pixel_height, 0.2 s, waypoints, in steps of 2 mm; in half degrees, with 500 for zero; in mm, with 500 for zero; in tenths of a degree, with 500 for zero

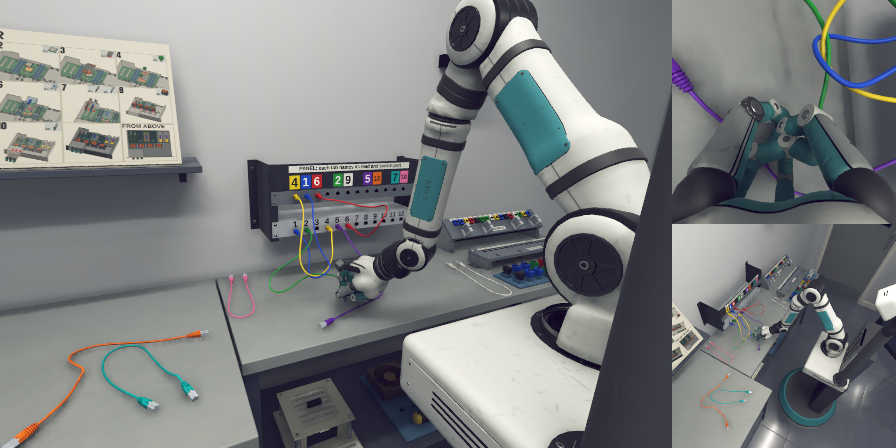R 19 410 816, -61 63 48, 58 -5 81, 10, tips 0 -3 139, -14 4 115, 7 15 140, -10 18 142, 21 7 90. Base. Camera 1308, 0 27 96, 100 -2 0

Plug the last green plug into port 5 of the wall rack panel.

R344284460493492492490t500516486i495502492m498489495r501487494l499499504 B500500500
